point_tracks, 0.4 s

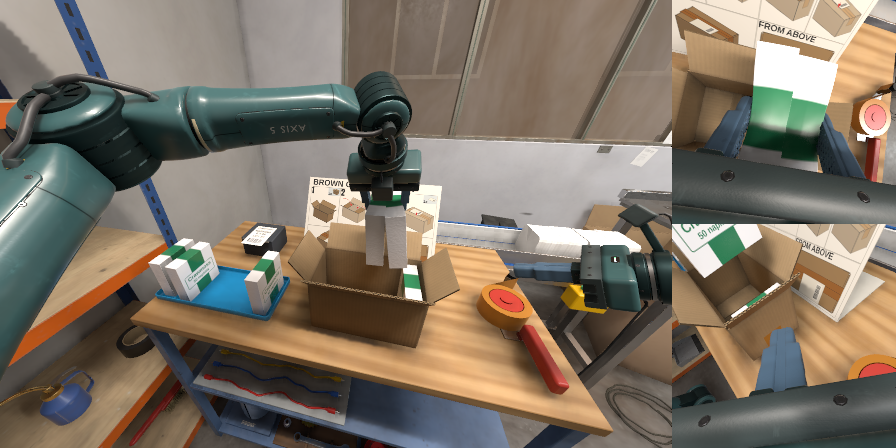R 337 84 403, -63 10 77, 70 -36 62, 0. L 99 -40 446, 22 46 86, 96 3 -27, 58. Base. Head 8 30. Camera 506, 0 -87 -50
0: (632.3, 274.6, 0.310)
1: (521.1, 272.3, 0.397)
2: (523.2, 266.9, 0.409)
10: (382.0, 160.4, 0.343)
11: (405.0, 202.9, 0.436)
12: (365.1, 202.6, 0.457)
base: (0.000, 0.000, 0.000)
head: (0.139, 0.523)

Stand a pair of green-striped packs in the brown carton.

0: (632.0, 274.4, 0.310)
1: (520.8, 272.2, 0.397)
2: (522.9, 266.8, 0.409)
10: (385.9, 182.5, 0.364)
11: (405.4, 220.6, 0.456)
12: (367.9, 220.6, 0.473)
head: (0.137, 0.523)
